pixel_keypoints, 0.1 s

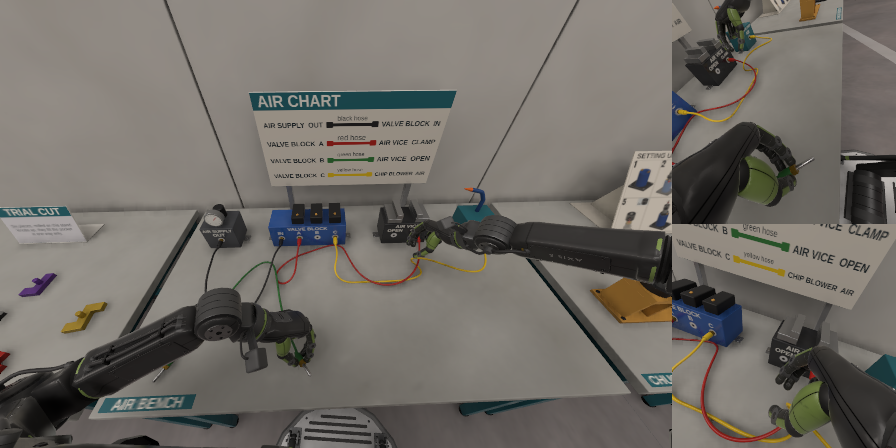R 229 71 653, -42 65 64, -3 -71 70, 28, tips 15 25 124, 24 68 125, 7 68 125, -10 40 66, -22 39 59. L -78 292 491, 11 91 41, -78 33 -53, 8, tips 15 -34 124, 25 -57 125, 6 -58 125, -10 -43 56, -22 -42 51. Base. Camera 629, 0 -71 -70

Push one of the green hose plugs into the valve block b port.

R607494500579543505575527495t500500500m500501500r500500500l500500500 L473630509480694512486684507t505472488i496514495m499513493r500500500l500500500 B500500500
